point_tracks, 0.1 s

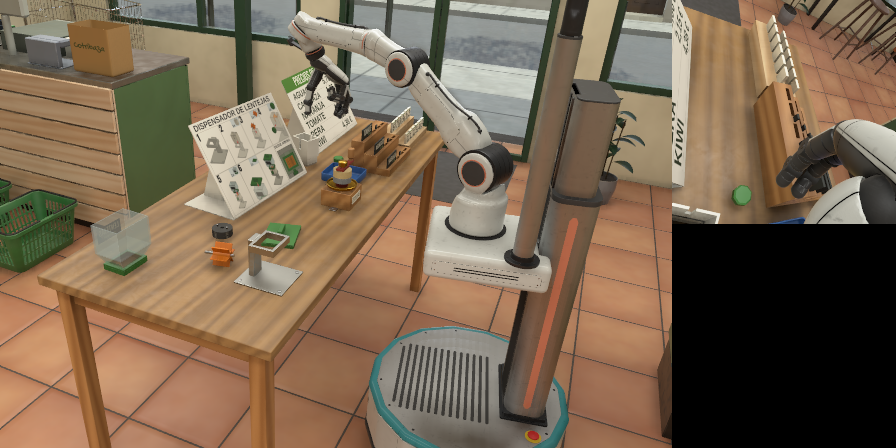R -42 -390 2080, -18 93 33, 86 -2 51, 96, tips 21 8 177, 33 125 178, 9 125 178, -14 57 94, -30 56 85. Base. Camera 851, 4 -88 -47
0: (329.1, 74.3, 2.040)
1: (308.0, 108.1, 2.050)
2: (337.3, 110.8, 2.109)
3: (0.021, 0.008, 0.177)
4: (0.033, 0.125, 0.178)
5: (0.009, 0.125, 0.178)
6: (-0.014, 0.057, 0.094)
7: (-0.030, 0.056, 0.085)
base: (0.000, 0.000, 0.000)

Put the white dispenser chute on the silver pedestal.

0: (324.6, 75.8, 2.045)
1: (306.7, 111.2, 2.052)
2: (333.8, 110.9, 2.122)
3: (0.022, 0.008, 0.177)
